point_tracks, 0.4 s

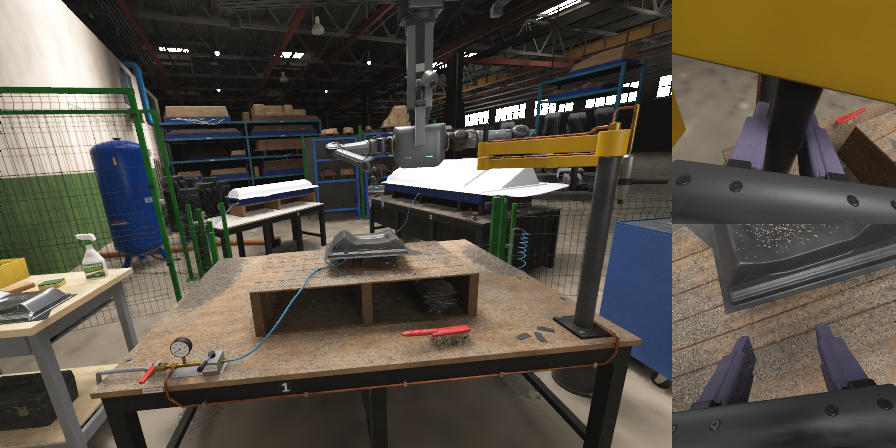R 233 -103 1607, -2 92 -39, -99 3 13, 60. L 1125 -203 1324, -45 46 -76, -88 -6 48, 30. Base. Camera 1507, -6 -97 -24
0: (374.9, 186.8, 1.654)
1: (382.6, 204.7, 1.602)
2: (368.5, 205.2, 1.612)
10: (568.3, 171.8, 1.415)
11: (566.3, 180.1, 1.336)
12: (580.0, 179.9, 1.312)
base: (0.000, 0.000, 0.000)

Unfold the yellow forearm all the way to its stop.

0: (374.9, 186.8, 1.654)
1: (382.6, 204.7, 1.603)
2: (368.5, 205.2, 1.613)
10: (560.0, 171.0, 1.492)
11: (567.2, 178.5, 1.394)
12: (572.2, 178.4, 1.388)
